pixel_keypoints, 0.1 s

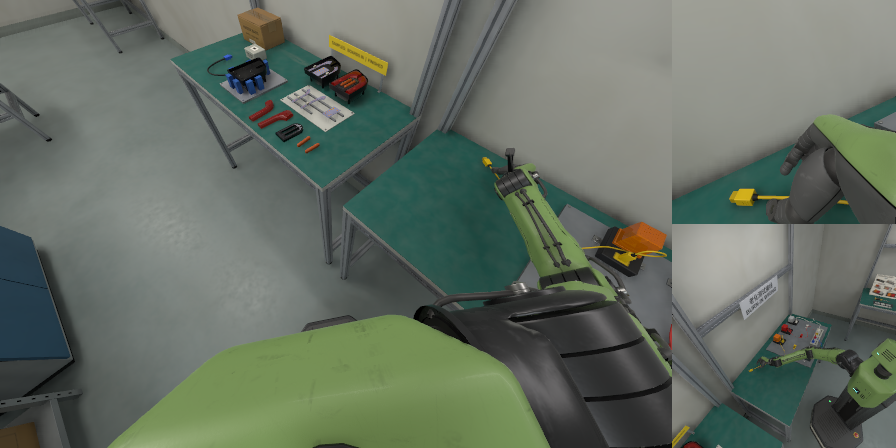R 548 -181 739, -2 -32 95, 100 -10 -2, 18, tips 15 24 124, 15 71 125, 7 43 74, -10 40 66. Base. Camera 595, 0 -49 -87

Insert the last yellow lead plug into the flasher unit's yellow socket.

R692423507656420507670418506t500500500i500500500m500500499r500500500 B500500500
